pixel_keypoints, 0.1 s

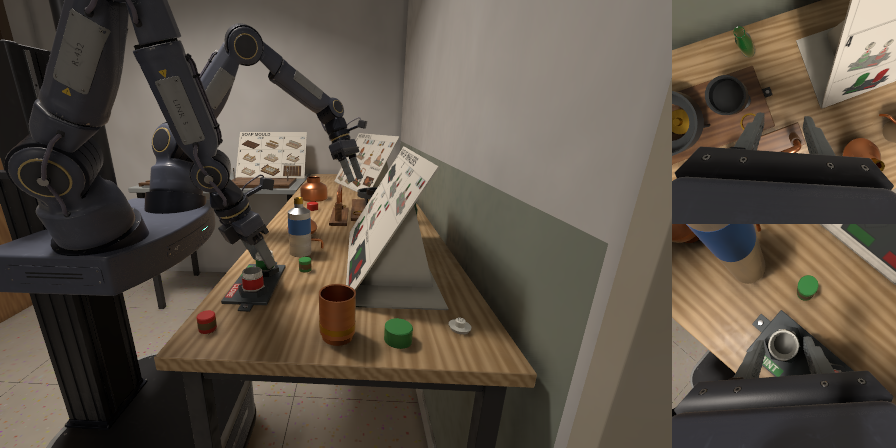R -165 75 732, 31 79 53, 66 23 -72, 53. L 62 -154 1071, 36 93 9, -48 26 -84, 53. Base. Camera 337, 0 -95 -30

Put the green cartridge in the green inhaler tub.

R402470493 L505377500 B500500500
